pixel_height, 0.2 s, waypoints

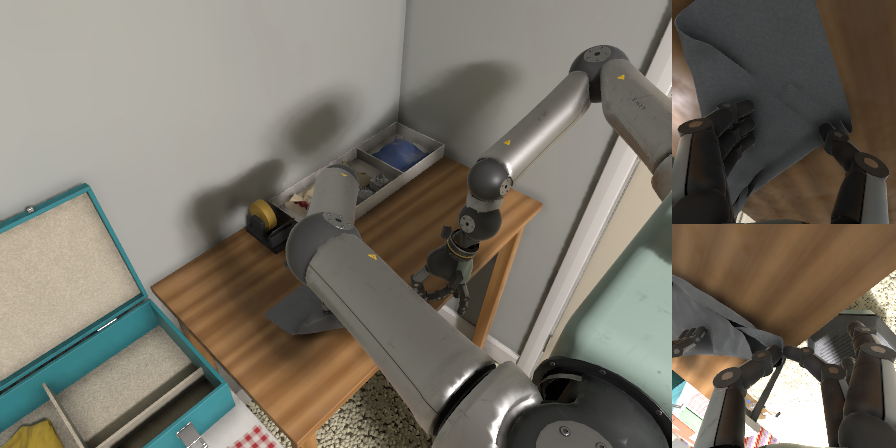R 175 836 647, -31 95 0, 95 31 1, 0, tips 0 -11 144, 23 78 145, 0 6 144, -23 78 145. L -31 867 686, 1 100 -4, -21 4 98, 74, tips 0 50 144, 23 -42 146, 0 -42 147, -23 -42 146. Base. Camera 886, -2 69 72, 100 3 0

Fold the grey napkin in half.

R426294050t500508496i500500500m500490496r500500500 L331291019500500500508t500502500i500496500m500496500r500496500 B500500500
